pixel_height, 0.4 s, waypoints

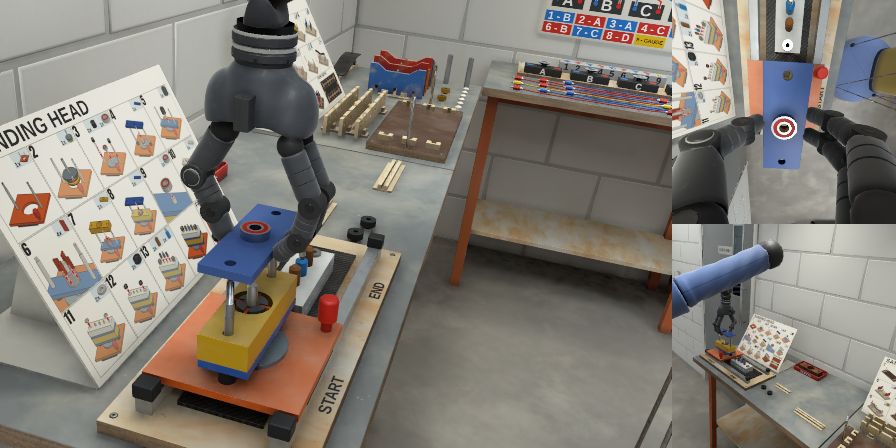R -53 316 607, 0 100 -1, 96 0 -28, 50, tips 0 -37 176, 15 36 178, -15 36 178. Base. Camera 521, 4 44 90, 99 -10 0

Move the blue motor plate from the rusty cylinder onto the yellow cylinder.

R254246186500499500485t500517496i500486497m500486497 B500500500
